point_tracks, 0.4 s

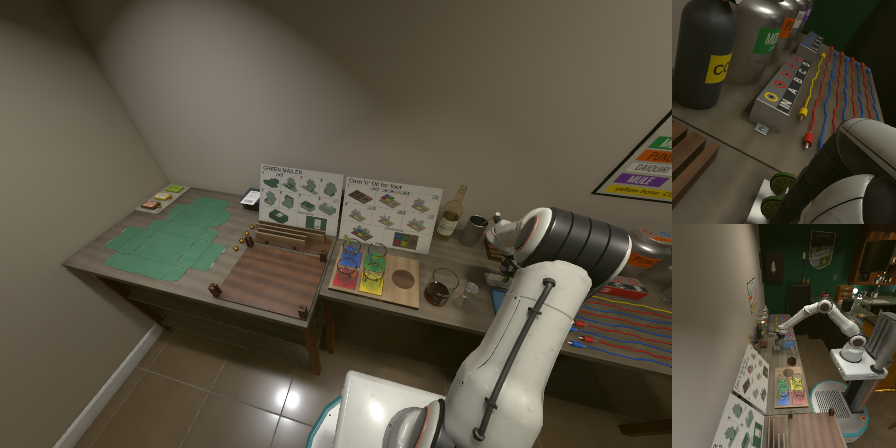R 684 195 888, 8 60 80, 96 16 -21, 0, tips 21 53 178, 23 78 179, 9 62 106, -14 57 93, -31 55 84. Base. Camera 817, 0 -72 -69
0: (525.8, 258.1, 0.792)
1: (504.7, 271.8, 0.890)
2: (510.3, 272.8, 0.885)
3: (0.021, 0.053, 0.178)
4: (0.023, 0.078, 0.179)
5: (0.009, 0.062, 0.106)
6: (-0.014, 0.057, 0.093)
7: (-0.031, 0.055, 0.084)
base: (0.000, 0.000, 0.000)

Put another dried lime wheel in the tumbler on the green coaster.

0: (530.5, 253.6, 0.774)
1: (508.5, 268.2, 0.871)
2: (514.4, 269.3, 0.867)
3: (0.022, 0.069, 0.172)
4: (0.025, 0.062, 0.174)
5: (0.009, 0.061, 0.101)
6: (-0.014, 0.057, 0.089)
7: (-0.030, 0.056, 0.080)
